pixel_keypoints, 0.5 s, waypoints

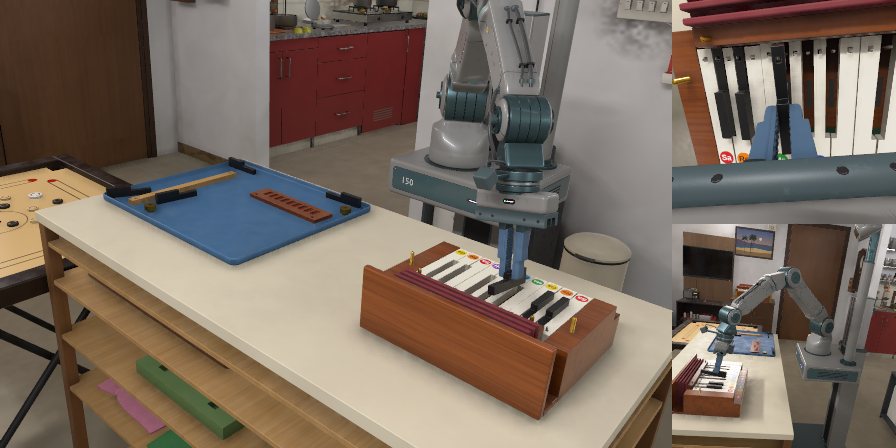R 266 69 951, -3 99 17, -74 -13 66, 10. Base. Camera 551, 4 -92 -39

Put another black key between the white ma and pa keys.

R678456501678574504666571497 B500500500
